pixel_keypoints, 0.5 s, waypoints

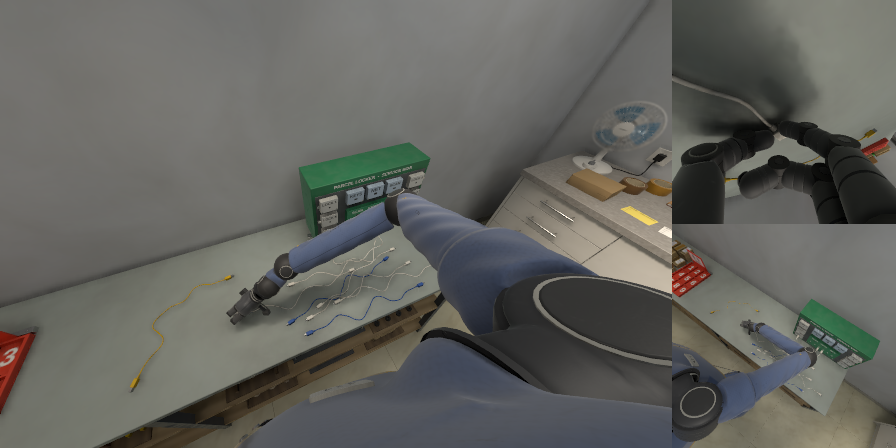R -405 356 898, -67 55 50, -31 40 -86, 0, tips 0 -24 169, 15 2 172, -15 -25 119. Base. Head -24 47. Camera 926, 0 -68 -73

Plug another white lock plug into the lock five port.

R413614500t500510495i500485491m500500500 B500500500
